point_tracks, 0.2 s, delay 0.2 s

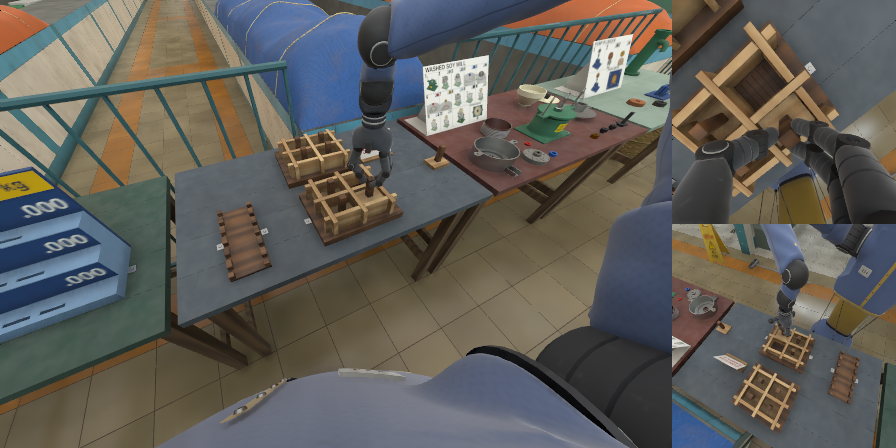R 104 -143 707, 5 63 77, 95 22 -24, 13, tips 0 -18 176, 15 18 178, -15 17 177. Base. Camera 597, 0 -64 -77
0: (370.7, 143.1, 0.614)
1: (362.8, 176.8, 0.711)
2: (373.0, 178.6, 0.703)
3: (0.000, -0.018, 0.176)
4: (0.015, 0.018, 0.178)
5: (-0.015, 0.017, 0.177)
base: (0.000, 0.000, 0.000)

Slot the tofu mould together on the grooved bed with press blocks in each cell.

0: (369.4, 152.7, 0.637)
1: (363.8, 184.5, 0.732)
2: (369.8, 185.6, 0.727)
3: (0.000, 0.005, 0.165)
4: (0.015, -0.004, 0.169)
5: (-0.015, -0.002, 0.169)
